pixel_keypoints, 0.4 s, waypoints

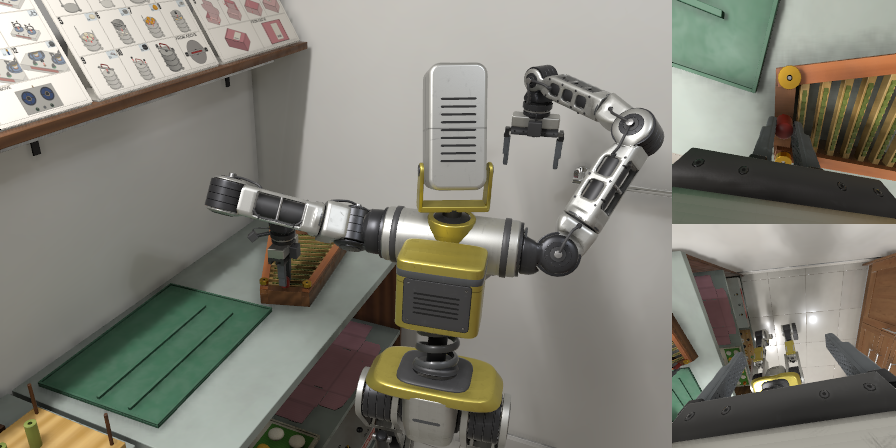R 492 -158 1576, 1 91 42, 95 12 -28, 110. L -144 156 1759, 1 91 42, 31 -40 86, 22. Base. Camera 960, -1 -91 -42

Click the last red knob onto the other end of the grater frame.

L447528502450582497448587507 B500500500
